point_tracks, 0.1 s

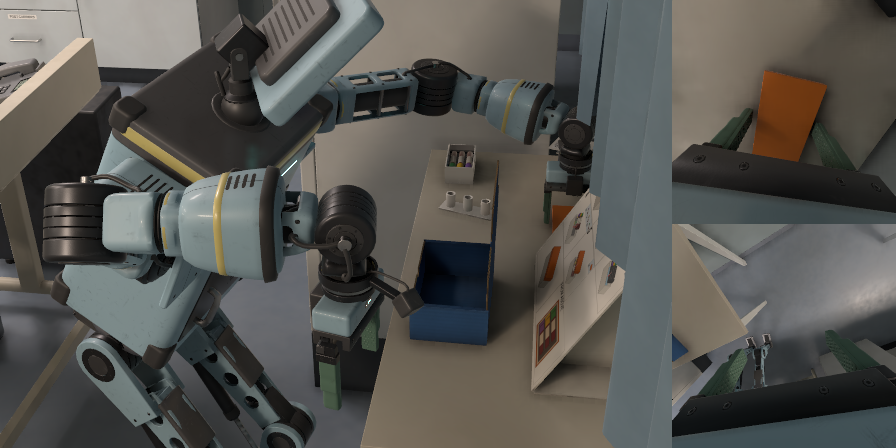R 20 179 1227, 4 86 51, -40 48 -78, 110. L 488 -12 2071, 3 86 50, 98 7 -17, 83. Base. Camera 1085, -4 -86 -51
0: (348.0, 287.6, 1.165)
1: (370.7, 337.5, 1.278)
2: (330.0, 400.5, 1.176)
10: (574.3, 166.1, 2.010)
11: (594.5, 219.1, 2.062)
12: (543.8, 215.8, 2.080)
base: (0.000, 0.000, 0.000)

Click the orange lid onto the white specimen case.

0: (347.9, 287.6, 1.165)
1: (370.6, 337.5, 1.278)
2: (330.0, 400.5, 1.176)
10: (574.3, 166.2, 2.010)
11: (589.8, 218.9, 2.063)
12: (548.4, 216.2, 2.078)
